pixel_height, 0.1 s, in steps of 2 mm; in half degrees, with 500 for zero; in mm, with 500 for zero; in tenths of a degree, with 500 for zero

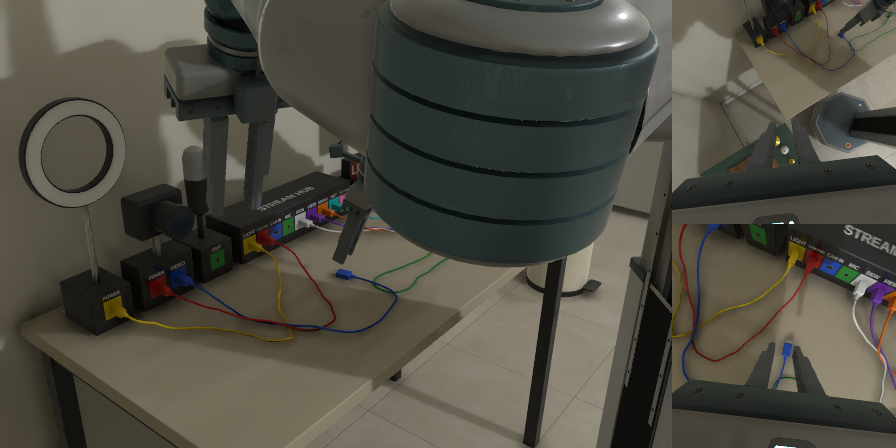R 14 602 1206, -31 94 13, 40 1 92, 33. L -106 264 655, -15 94 31, 89 0 45, 28. Base. Camera 1425, 0 41 91, 100 0 0

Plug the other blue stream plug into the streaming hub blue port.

R344254406501507500500 L233196581 B500500500
